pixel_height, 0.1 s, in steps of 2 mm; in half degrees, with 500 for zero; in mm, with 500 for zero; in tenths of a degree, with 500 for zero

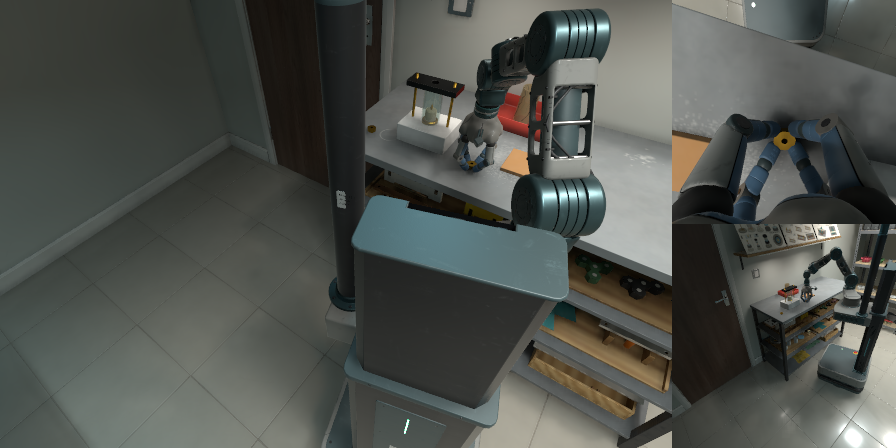R 357 686 874, 0 100 0, -40 0 92, 22, tips 0 -20 157, 21 0 157, 0 21 157, -20 0 157. Base. Camera 1564, -4 73 69, 100 5 0

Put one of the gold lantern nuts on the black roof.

R472160442500488500484t500513493i480500488m500480489r519500489 B500500500
